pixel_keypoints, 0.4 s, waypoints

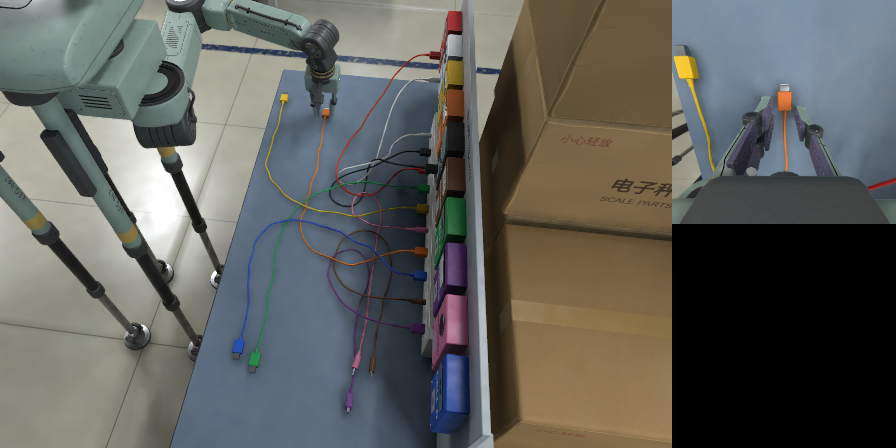R -31 -322 1353, 2 42 91, 99 12 -8, 28. Base. Camera 975, 0 -57 -82

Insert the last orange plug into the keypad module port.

R487291513480333512496336512 B500500500
